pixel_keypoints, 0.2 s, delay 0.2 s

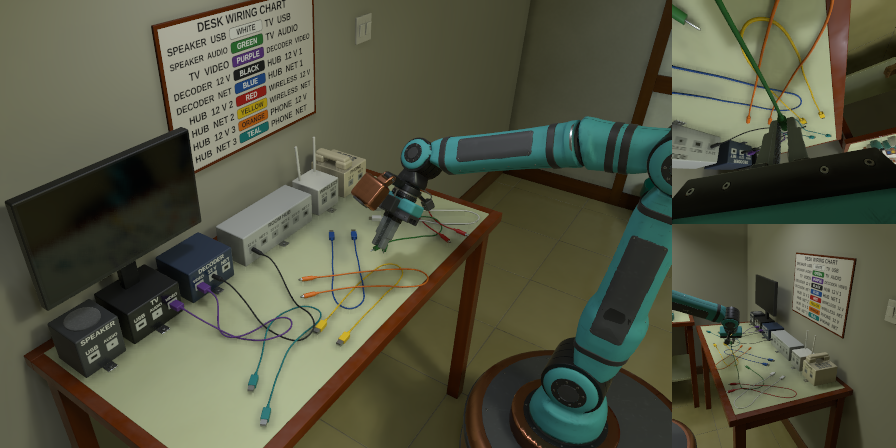R 106 44 1415, -45 89 10, 65 40 -64, 11. Base. Camera 915, 0 -84 -54

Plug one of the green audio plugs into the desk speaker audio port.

R539478430508542434513549437 B500500500
